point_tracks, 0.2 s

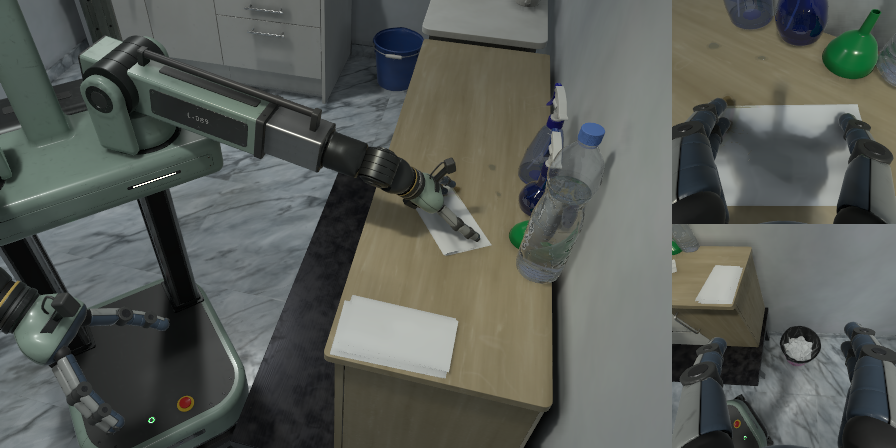R -259 187 723, 78 54 32, -18 68 -71, 126, tips 0 -75 146, 12 74 147, -12 74 147. L 254 -29 1154, 72 30 62, 25 73 -64, 125, tips 0 71 146, 12 -70 147, -12 -70 146. Camera 1749, 1 -70 -71
0: (46.1, 323.4, 0.685)
1: (156.9, 322.2, 0.775)
2: (107.8, 420.8, 0.671)
3: (0.000, -0.075, 0.146)
4: (0.012, 0.074, 0.147)
5: (-0.012, 0.074, 0.147)
10: (421.7, 189.5, 1.079)
11: (472.6, 235.0, 1.108)
12: (444.9, 184.9, 1.200)
13: (0.000, 0.071, 0.146)
14: (0.012, -0.070, 0.147)
15: (-0.012, -0.070, 0.146)

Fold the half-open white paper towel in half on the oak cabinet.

0: (46.7, 323.1, 0.685)
1: (157.4, 322.0, 0.775)
2: (108.4, 420.6, 0.672)
10: (421.7, 189.7, 1.087)
11: (471.7, 234.2, 1.117)
12: (444.8, 185.5, 1.207)
13: (0.000, 0.066, 0.147)
15: (-0.012, -0.073, 0.146)
